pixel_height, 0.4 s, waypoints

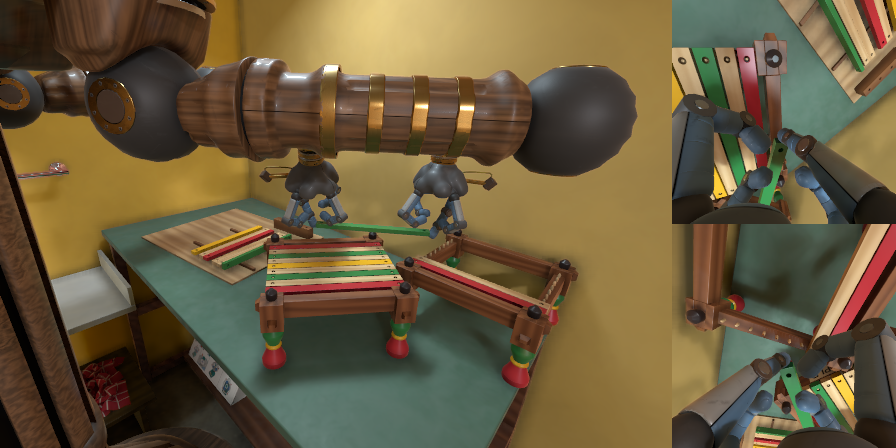R 256 316 769, 0 100 2, -94 1 -35, 15, tips 0 -1 179, 34 0 132, 0 34 132, -34 0 132. L -48 313 805, 2 96 29, -79 -16 60, 15, tips 0 0 179, 34 0 132, 0 -34 132, -34 0 132. Base. Camera 517, 1 37 93, 100 -3 0

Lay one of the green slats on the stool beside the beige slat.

R474246204500526500486t500511494i500500500m500500500r500500500 L351224208500528499486t500490493i500500500m500500500r500500500 B500500500
